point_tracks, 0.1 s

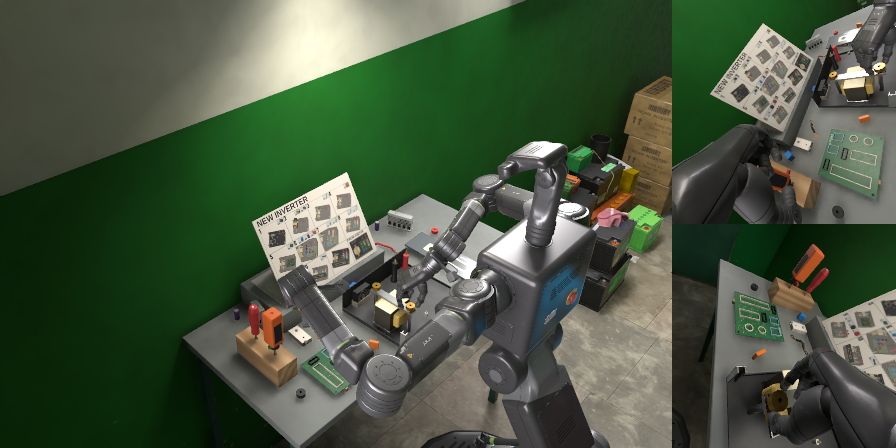R 219 238 1845, 0 81 58, -99 9 -11, 18, tips 15 24 125, 15 71 126, 6 44 74, -10 40 66, -21 39 60. L -75 234 1584, 0 82 57, 6 57 -82, 20, tips 17 -22 107, 17 -72 108, 6 -43 74, -10 -40 66, -21 -39 59. Base. Camera 1375, -1 -82 -57
0: (411.7, 272.4, 1.776)
1: (415.3, 303.0, 1.848)
2: (402.7, 304.3, 1.843)
3: (0.015, 0.024, 0.125)
4: (0.015, 0.071, 0.126)
5: (0.006, 0.044, 0.074)
6: (-0.010, 0.040, 0.066)
7: (-0.021, 0.039, 0.060)
10: (303.7, 279.0, 1.515)
11: (305.5, 320.8, 1.568)
12: (305.1, 309.8, 1.601)
13: (0.017, -0.022, 0.107)
14: (0.017, -0.072, 0.108)
15: (0.006, -0.043, 0.074)
16: (-0.010, -0.040, 0.066)
17: (-0.021, -0.039, 0.059)
base: (0.000, 0.000, 0.000)

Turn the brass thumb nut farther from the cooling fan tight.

0: (412.2, 272.5, 1.777)
1: (415.7, 303.0, 1.849)
2: (403.2, 304.3, 1.845)
3: (0.015, 0.024, 0.124)
4: (0.014, 0.071, 0.126)
6: (-0.010, 0.041, 0.066)
7: (-0.022, 0.039, 0.059)
10: (303.6, 279.0, 1.515)
11: (305.4, 320.9, 1.568)
12: (305.0, 309.7, 1.601)
14: (0.016, -0.072, 0.108)
15: (0.006, -0.044, 0.074)
16: (-0.010, -0.040, 0.065)
17: (-0.021, -0.039, 0.060)
